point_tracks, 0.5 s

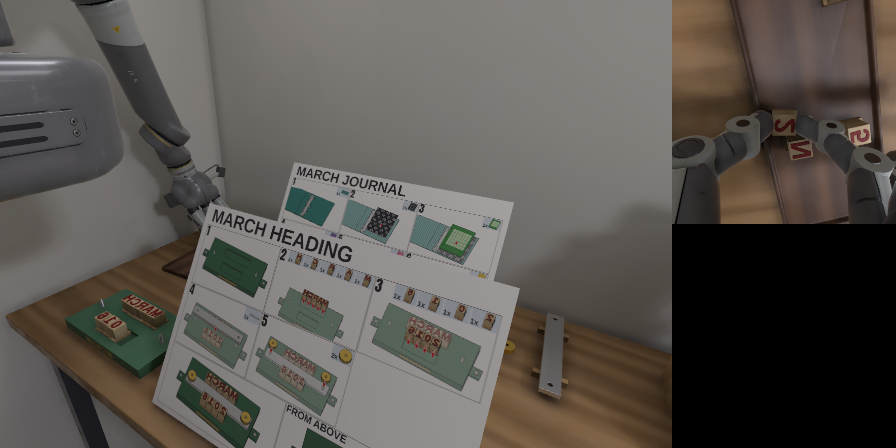R -321 27 950, 19 82 54, 75 23 -62, 17, tips 0 -21 176, 30 112 167, 0 19 178, -30 112 167. Base. Camera 1265, 2 -91 -42
0: (193.1, 193.8, 0.885)
1: (208.0, 231.7, 0.961)
2: (215.6, 235.3, 0.938)
3: (0.000, -0.021, 0.176)
4: (0.030, 0.112, 0.167)
5: (0.000, 0.019, 0.178)
6: (-0.030, 0.112, 0.167)
base: (0.000, 0.000, 0.000)

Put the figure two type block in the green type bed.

0: (189.9, 177.4, 0.862)
1: (206.6, 218.0, 0.934)
2: (211.6, 219.9, 0.922)
3: (0.000, -0.012, 0.173)
4: (0.030, 0.097, 0.175)
5: (0.000, 0.005, 0.172)
6: (-0.030, 0.101, 0.174)
